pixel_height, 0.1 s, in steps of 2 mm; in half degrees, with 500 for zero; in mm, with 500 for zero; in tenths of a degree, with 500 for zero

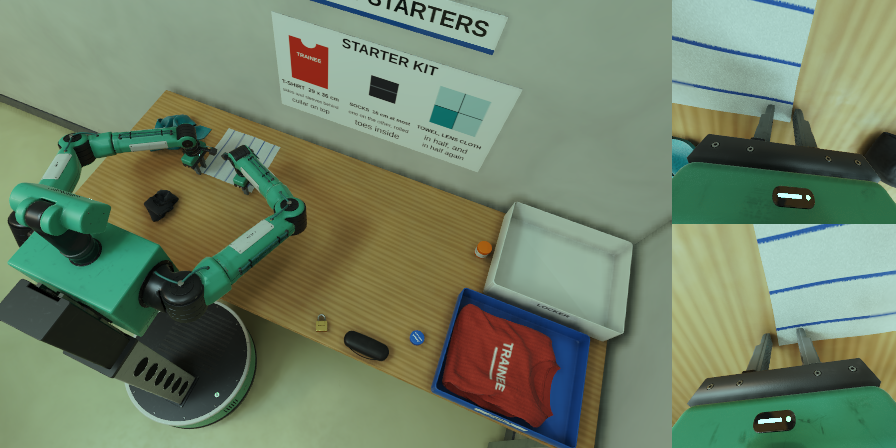R -318 1470 970, -1 100 1, 39 0 92, 37. L -528 1470 1063, 1 100 0, -40 1 -92, 28. Base. Camera 2303, 2 88 48, 100 -3 0

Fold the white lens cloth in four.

R249186416500500500483 L201167416500500500492 B500500500
